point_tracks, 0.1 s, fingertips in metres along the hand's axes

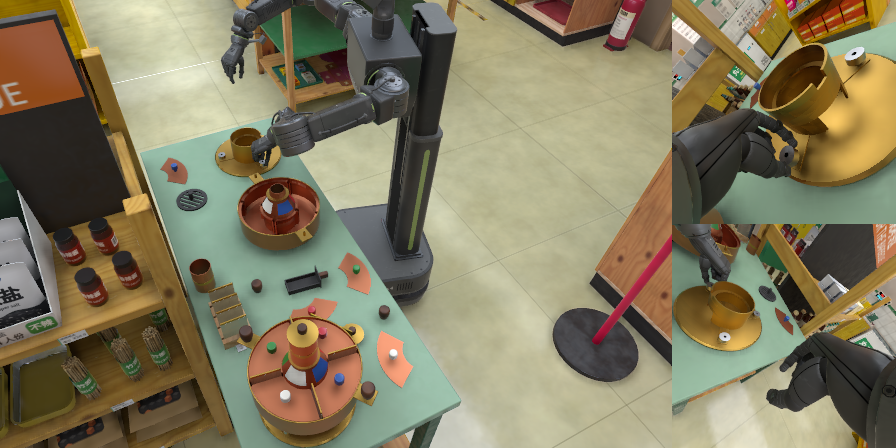R -360 -529 1836, -1 68 74, -55 61 -57, 17, tips 13 19 104, 13 60 106, 6 36 62, -8 33 56, -18 33 50. L -252 -217 1739, -3 69 72, 100 2 3, 4, tips 1 -27 105, 25 -50 105, 6 -37 60, -8 -33 55, -18 -32 49. Base. Camera 1170, 1 -68 -74
0: (231.3, 46.6, 1.748)
1: (239.1, 75.1, 1.847)
2: (232.4, 79.7, 1.826)
3 thumb: (0.013, 0.019, 0.104)
4 index: (0.013, 0.060, 0.106)
5 middle: (0.006, 0.036, 0.062)
6 ring: (-0.008, 0.033, 0.056)
7 little: (-0.018, 0.033, 0.050)
10: (259.2, 131.3, 1.653)
11: (265.3, 160.1, 1.739)
12: (258.3, 159.9, 1.739)
13 thumb: (0.001, -0.027, 0.105)
14 index: (0.025, -0.050, 0.105)
15 middle: (0.006, -0.037, 0.060)
16 ring: (-0.008, -0.033, 0.055)
17 little: (-0.018, -0.032, 0.049)
base: (0.000, 0.000, 0.000)

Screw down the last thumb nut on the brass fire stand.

0: (231.1, 46.6, 1.748)
1: (239.0, 75.2, 1.847)
2: (232.3, 79.7, 1.826)
4 index: (0.013, 0.059, 0.106)
10: (259.0, 131.6, 1.653)
11: (265.4, 160.3, 1.740)
12: (257.8, 160.1, 1.739)
13 thumb: (-0.002, -0.026, 0.104)
14 index: (0.027, -0.054, 0.105)
15 middle: (0.005, -0.037, 0.060)
17 little: (-0.017, -0.032, 0.048)
